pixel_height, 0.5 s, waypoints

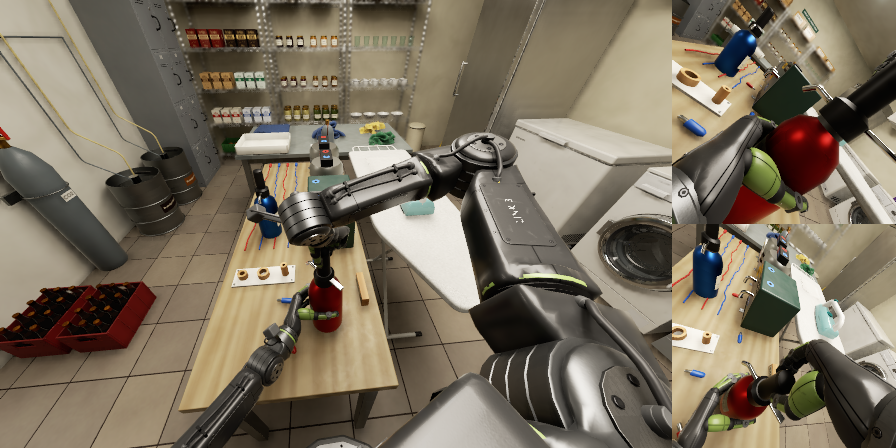R -31 398 364, -1 100 1, 30 0 95, 26, tips 16 25 124, 23 66 126, 5 65 125, -11 43 56, -22 42 51. L -28 576 369, 90 9 42, 42 1 -91, 92, tips 15 11 123, 21 -98 126, 4 -94 127, -13 -94 123, -27 -94 108. Base. Head -30 39. Camera 692, 0 63 77, 100 0 0

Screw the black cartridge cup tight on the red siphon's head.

R323256292499536499485t505528491i498484495m500488495r500500500l501500500 L325297113500500500485t495469504i500507501m500516499r500504500l500505501 B500500500
